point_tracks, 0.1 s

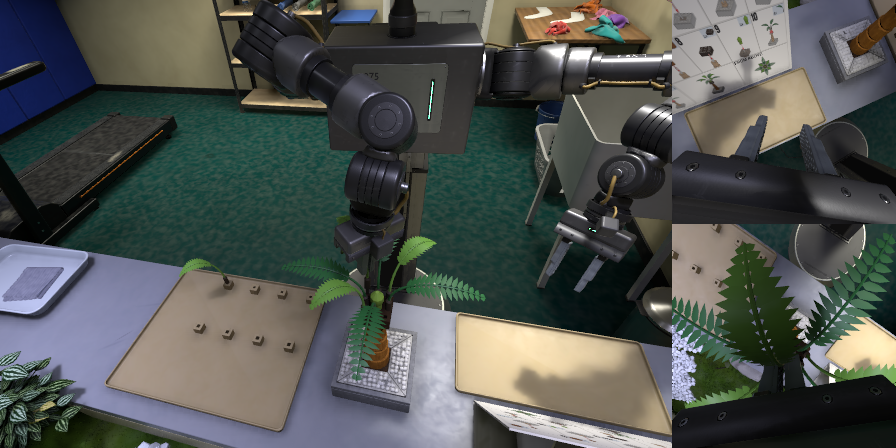R 55 77 675, -1 67 74, 85 -38 35, 4. L 442 102 703, -26 87 41, -65 -48 59, 43. Base. Camera 845, -7 -74 -66
0: (369.6, 221.1, 0.586)
1: (359.1, 267.6, 0.671)
2: (370.0, 262.0, 0.680)
10: (600.2, 221.4, 0.654)
11: (548.7, 266.9, 0.722)
12: (582.4, 285.5, 0.684)
base: (0.000, 0.000, 0.000)

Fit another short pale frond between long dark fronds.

0: (370.4, 228.6, 0.597)
1: (360.8, 273.0, 0.682)
2: (369.8, 268.4, 0.689)
10: (600.1, 221.3, 0.654)
11: (548.6, 266.9, 0.722)
12: (582.3, 285.5, 0.684)
